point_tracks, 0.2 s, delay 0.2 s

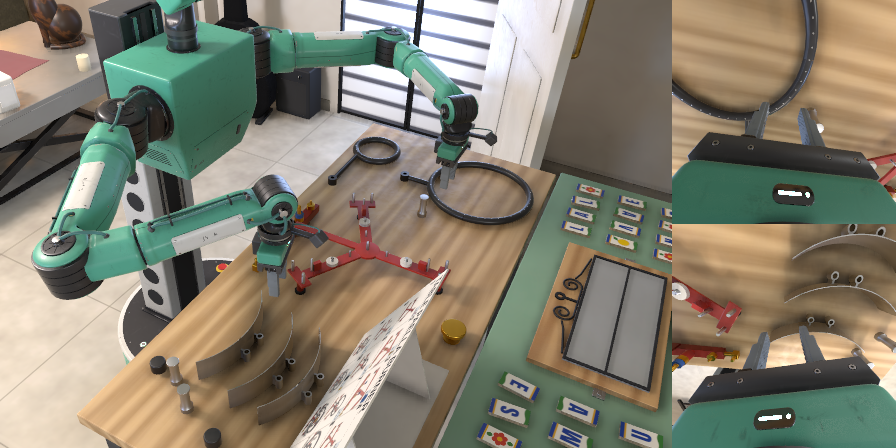R -119 118 1256, -3 79 61, -19 60 -78, 44. L 299 -120 1642, -3 79 62, -48 53 -70, 44. Base. Camera 1006, 3 -78 -62
0: (275.1, 235.2, 1.183)
1: (280.9, 270.3, 1.281)
2: (272.6, 291.4, 1.231)
10: (453.2, 139.3, 1.568)
11: (442.5, 184.2, 1.620)
12: (450.7, 172.7, 1.665)
base: (0.000, 0.000, 0.000)

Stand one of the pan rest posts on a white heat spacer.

0: (227.2, 251.1, 1.145)
1: (239.0, 286.2, 1.243)
2: (224.2, 307.7, 1.195)
10: (453.2, 139.3, 1.568)
11: (442.4, 184.1, 1.620)
12: (450.7, 172.7, 1.664)
